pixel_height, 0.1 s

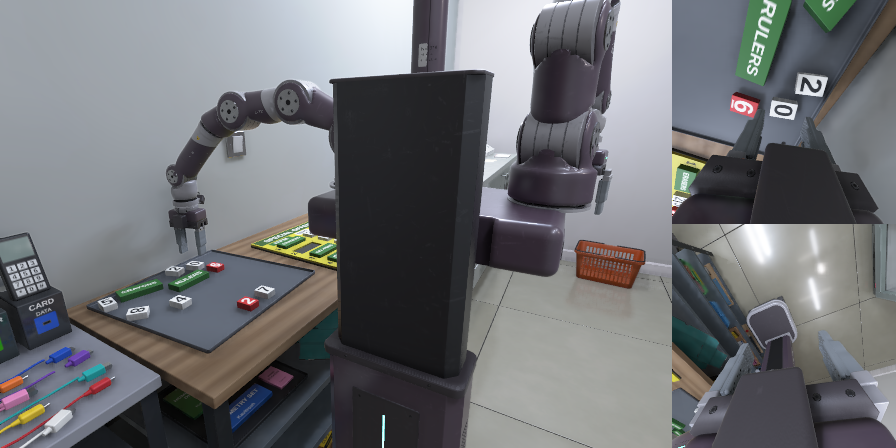R 526 218 818, 0 100 0, 72 0 -69, 94. L -433 391 1037, 0 100 0, -96 0 28, 53. Base. Camera 457, -1 30 96, 100 2 0

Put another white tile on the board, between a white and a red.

R570203240500500500500 L192252055 B500500500
